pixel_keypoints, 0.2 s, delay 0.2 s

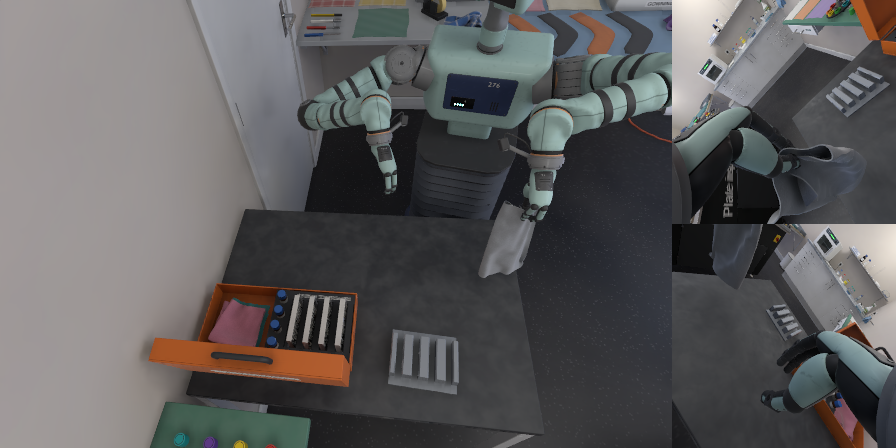R 141 -111 1047, 8 58 81, 16 79 -59, 36, tips 13 15 104, 18 64 105, 3 64 105. L 416 -16 844, 7 59 80, 6 -81 59, 0, tips 12 -30 105, 17 -40 105, 3 -36 105. Base. Camera 1010, -8 -59 -80

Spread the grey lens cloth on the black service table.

R552389500548425502553451498t500500500i500500500m500499500 L707432500687482500689493500t503477490i499514493m501506496 B500500500
